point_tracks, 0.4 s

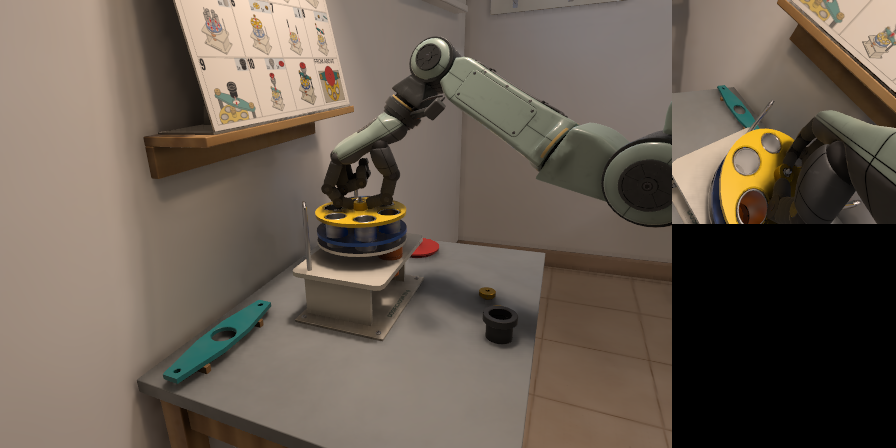R 41 -26 759, 3 94 33, -99 -1 10, 8, tips 23 37 128, 24 73 130, 8 54 76, -14 51 68. Camera 397, -6 -94 -32
0: (358.0, 138.3, 0.718)
1: (366.9, 208.2, 0.757)
2: (350.7, 208.2, 0.760)
3: (0.023, 0.037, 0.128)
4: (0.024, 0.073, 0.130)
5: (0.008, 0.054, 0.076)
6: (-0.014, 0.051, 0.068)

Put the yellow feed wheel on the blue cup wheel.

0: (358.0, 138.3, 0.719)
1: (367.0, 208.2, 0.757)
2: (350.6, 208.1, 0.760)
3: (0.023, 0.036, 0.128)
4: (0.024, 0.074, 0.130)
5: (0.008, 0.053, 0.076)
